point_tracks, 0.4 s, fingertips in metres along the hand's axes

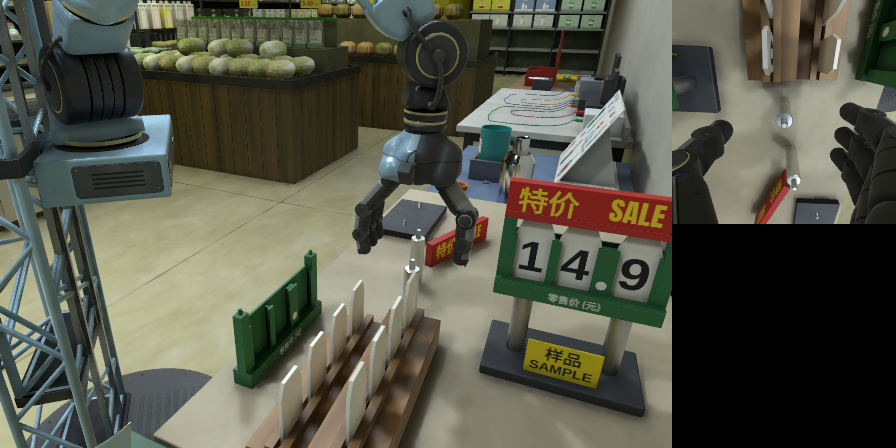R 122 28 754, -1 92 40, -91 -18 38, 120, tips 0 -72 177, 30 71 179, 0 71 179, -30 71 179. Camera 466, 0 -92 -40
0: (419.8, 166.7, 0.706)
1: (458.9, 250.2, 0.727)
2: (371.4, 232.9, 0.780)
3 thumb: (0.000, -0.072, 0.177)
4 index: (0.030, 0.071, 0.179)
5 middle: (0.000, 0.071, 0.179)
6 ring: (-0.030, 0.071, 0.179)

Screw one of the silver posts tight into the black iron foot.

0: (417.7, 177.6, 0.713)
1: (451.2, 258.4, 0.738)
2: (375.8, 243.5, 0.785)
3 thumb: (0.000, -0.063, 0.176)
4 index: (0.030, 0.060, 0.178)
5 middle: (0.000, 0.060, 0.178)
6 ring: (-0.030, 0.061, 0.178)
